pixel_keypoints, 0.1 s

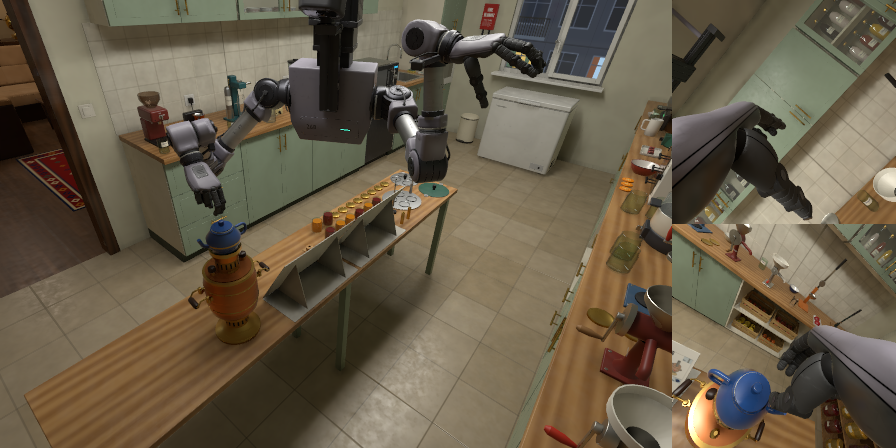R -366 -50 1088, -3 84 53, 69 40 -60, 32, tips 15 23 124, 23 71 125, 5 71 125, -11 41 66, -27 37 59. L 344 -275 726, 59 80 8, -45 24 86, 96, tips 15 12 123, 26 -105 124, 5 -106 125, -16 -106 122, -40 -102 103. Base. Camera 1117, 4 -83 -55

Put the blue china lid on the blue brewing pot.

R363403466365454474377468462t500489500i501511500m500511500r500500500l500500500 L636220500 B500500500
